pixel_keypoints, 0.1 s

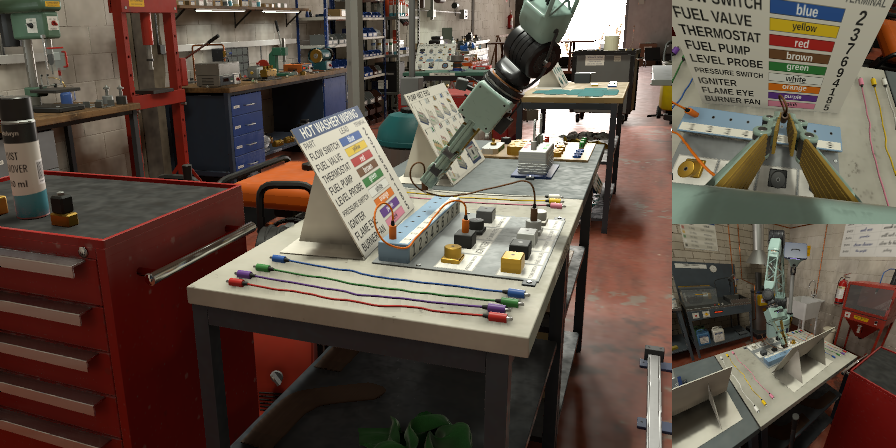R 218 -109 1508, -52 71 47, 41 -28 87, 14. Base. Camera 1315, -3 -96 -28

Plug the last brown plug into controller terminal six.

R628380504594442508596439500 B500500500
